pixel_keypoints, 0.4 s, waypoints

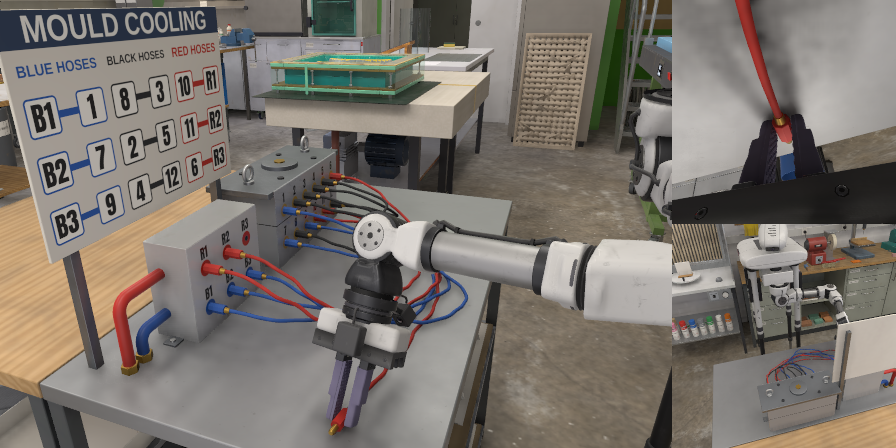R 9 237 663, -24 97 -6, 86 18 -48, 15. Base. Camera 489, -2 -92 -38

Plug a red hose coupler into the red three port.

R529628495500764488514772498 B500500500
